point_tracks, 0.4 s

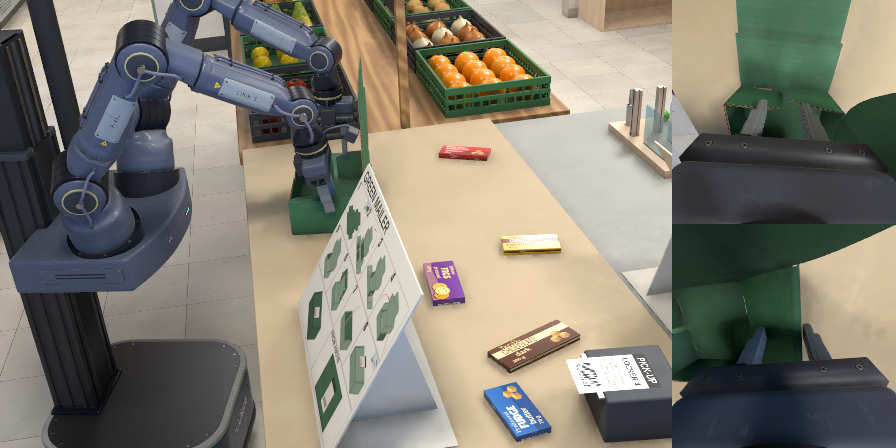R -13 -54 1775, 26 77 58, -3 61 -79, 50. L -8 -174 1977, 8 88 47, 100 -5 -8, 45. Base. Camera 859, -9 -88 -47
0: (312.6, 150.1, 1.705)
1: (329.3, 187.5, 1.802)
2: (328.1, 207.0, 1.747)
10: (327.2, 99.2, 1.921)
11: (345.6, 147.3, 1.975)
12: (317.8, 148.9, 1.980)
base: (0.000, 0.000, 0.000)

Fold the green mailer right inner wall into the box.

0: (309.9, 163.6, 1.720)
1: (333.2, 198.5, 1.814)
2: (332.1, 218.1, 1.758)
10: (327.8, 102.5, 1.925)
11: (346.4, 150.3, 1.978)
12: (318.6, 152.0, 1.984)
